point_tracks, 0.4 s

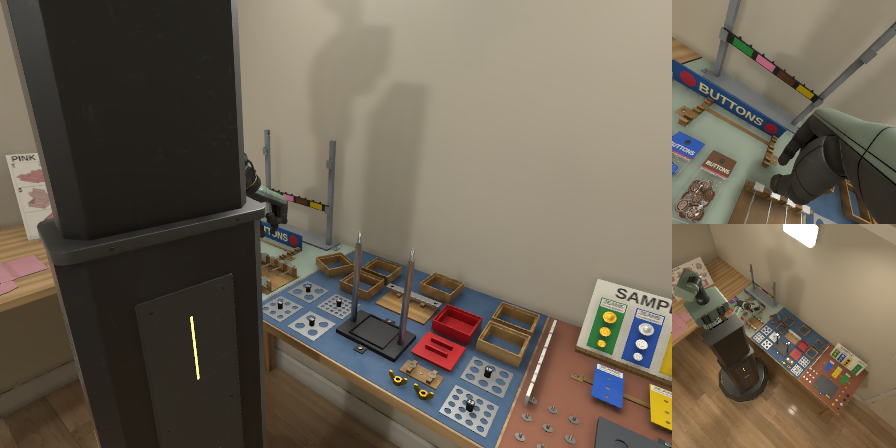R -207 20 1129, -5 93 37, 70 -23 68, 7, tips 19 38 149, 21 75 150, 8 53 90, -13 48 80. Base. Camera 552, 4 -93 -36
0: (265.9, 191.5, 1.086)
1: (263.0, 230.6, 1.120)
2: (270.3, 228.5, 1.139)
3: (0.019, 0.038, 0.149)
4: (0.021, 0.075, 0.150)
5: (0.008, 0.053, 0.090)
6: (-0.013, 0.048, 0.080)
base: (0.000, 0.000, 0.000)

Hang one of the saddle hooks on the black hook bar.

0: (264.2, 206.1, 1.095)
1: (261.3, 244.4, 1.130)
2: (268.7, 242.0, 1.148)
3: (0.020, 0.037, 0.149)
4: (0.020, 0.074, 0.150)
5: (0.008, 0.053, 0.089)
6: (-0.013, 0.049, 0.079)
